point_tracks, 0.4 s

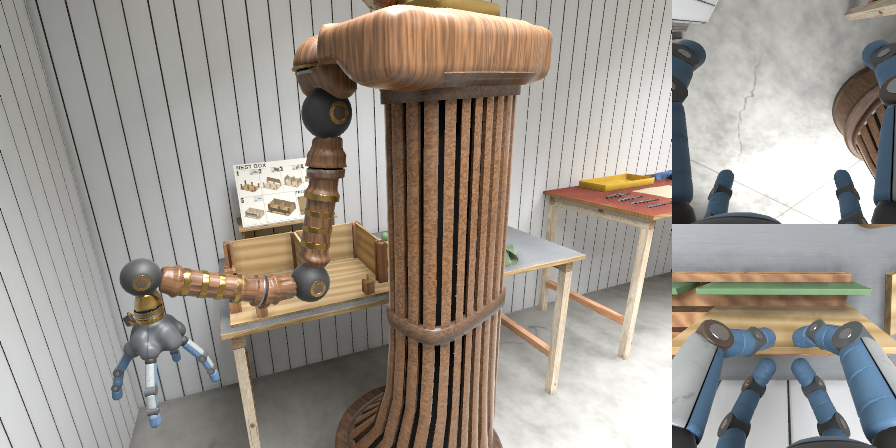R 497 -109 1906, 7 95 29, -89 -8 46, 33, tips 0 -26 179, 26 0 179, 0 26 179, -27 0 179. L -406 385 893, 6 95 29, -20 -28 94, 195, tips 0 110 179, 110 0 179, 0 -110 179, -110 0 179. Base. Camera 683, -7 -95 -30
0: (432.1, 178.6, 1.871)
1: (437.0, 202.0, 1.894)
2: (426.7, 201.4, 1.918)
3: (0.000, -0.026, 0.179)
4: (0.026, 0.000, 0.179)
5: (0.000, 0.026, 0.179)
6: (-0.027, 0.000, 0.179)
10: (155.5, 340.1, 0.857)
11: (175.1, 355.7, 0.994)
12: (154.2, 417.6, 0.791)
13: (0.000, 0.110, 0.179)
14: (0.110, 0.000, 0.179)
15: (0.000, -0.110, 0.179)
16: (-0.110, 0.000, 0.179)
base: (0.000, 0.000, 0.000)

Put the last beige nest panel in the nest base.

0: (432.2, 180.7, 1.874)
1: (437.1, 204.0, 1.898)
2: (426.8, 203.4, 1.922)
4: (0.026, -0.001, 0.179)
